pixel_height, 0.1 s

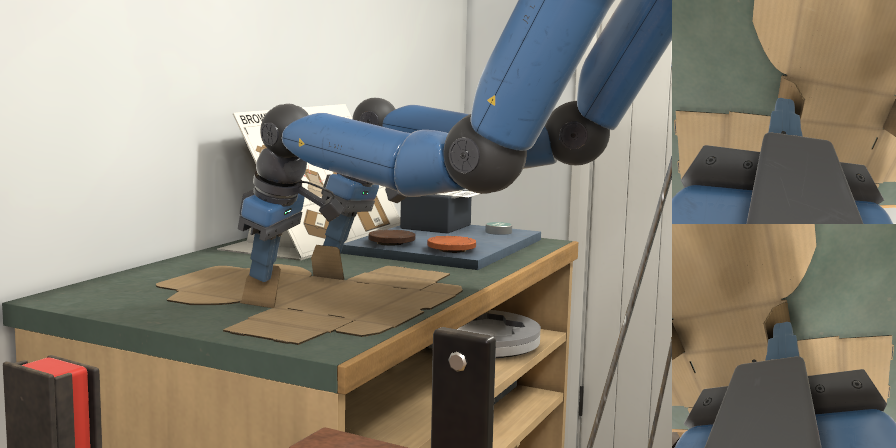R -4 316 1610, -31 95 5, 50 12 86, 0. L -110 316 1429, -19 95 25, 50 -12 86, 0. Base. Camera 371, 0 17 99, 100 -1 0

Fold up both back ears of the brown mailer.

R324257040476497493500 L266277040505504476500 B500500500
